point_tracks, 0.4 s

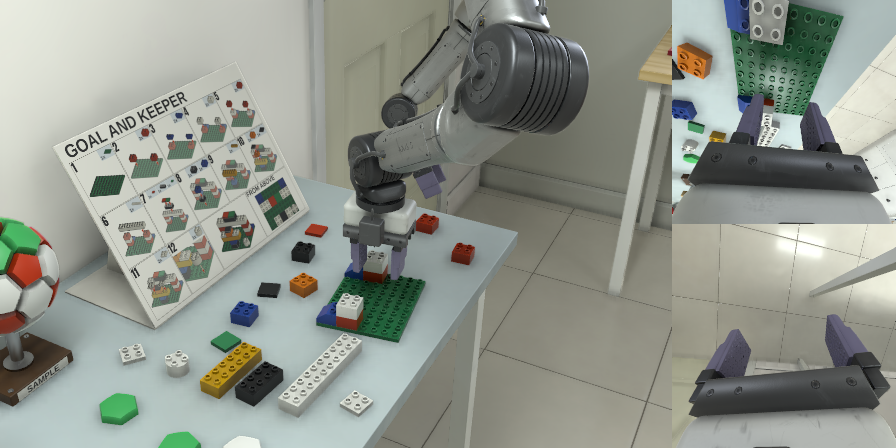R 212 -86 1756, 44 88 18, -20 29 -93, 94. L 63 58 1207, 0 87 50, 94 17 -31, 48. Base. Camera 1492, -1 -87 -50
0: (409.4, 133.3, 1.734)
1: (435.3, 176.9, 1.809)
2: (430.6, 190.0, 1.702)
10: (379.6, 190.4, 1.147)
11: (399.6, 266.4, 1.196)
12: (356.2, 257.9, 1.217)
base: (0.000, 0.000, 0.000)

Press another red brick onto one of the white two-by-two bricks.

0: (409.4, 133.2, 1.734)
1: (435.2, 176.8, 1.809)
2: (430.6, 189.9, 1.703)
10: (422.3, 177.1, 1.209)
11: (439.5, 250.1, 1.258)
12: (397.9, 241.8, 1.280)
